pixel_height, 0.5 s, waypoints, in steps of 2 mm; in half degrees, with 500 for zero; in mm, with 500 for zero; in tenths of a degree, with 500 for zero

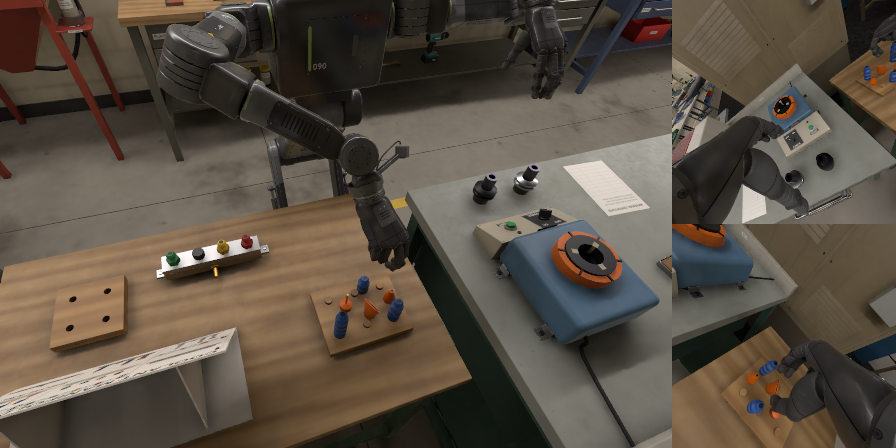R 134 623 425, 0 100 0, 59 0 -81, 34, tips 15 23 124, 23 72 125, 6 72 125, -10 40 66, -22 39 60. L 441 418 769, 0 100 0, -33 0 95, 96, tips 15 12 123, 21 -106 124, 4 -106 125, -13 -107 122, -28 -104 102. Base. Camera 1640, 4 78 62, 100 -6 0

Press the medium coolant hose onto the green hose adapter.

R401293484499503500501t500499500i500500500m500500500r500500500l500500500 L521078611 B500500500
